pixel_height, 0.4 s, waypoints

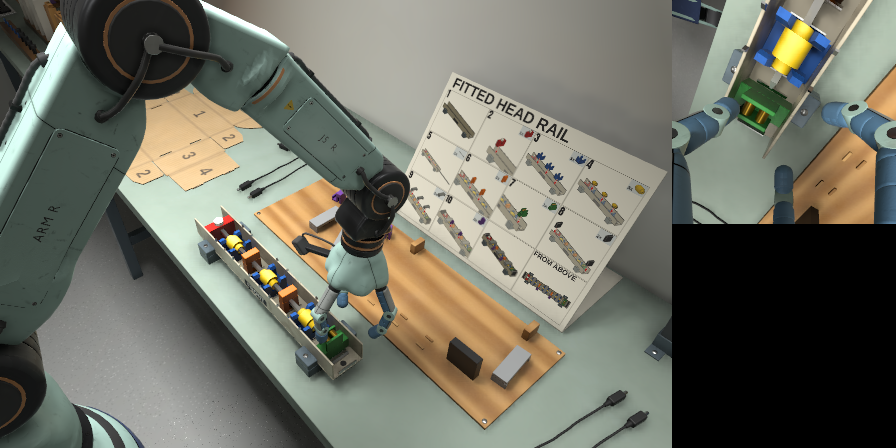R 4 681 524, -14 98 -12, 77 18 62, 74, tips 0 -49 149, 37 21 147, -37 21 147. Base. Camera 752, -1 67 74, 100 2 0

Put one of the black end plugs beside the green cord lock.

R442336088511498486499t500504498i501501500m498501500 B500500500
